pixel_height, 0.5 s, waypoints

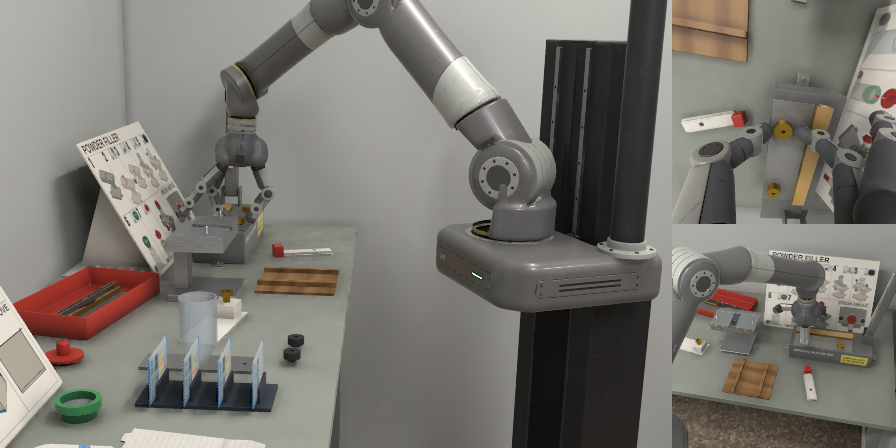R -202 393 1831, -5 100 0, -100 -5 -3, 28, tips 0 -27 175, 30 114 166, 0 24 177, -30 113 166. Base. Camera 493, 0 22 98, 100 -2 0

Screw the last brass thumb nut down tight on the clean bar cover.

R238212099500381500497t500503501i500510492m500497501r500512491 B500500500
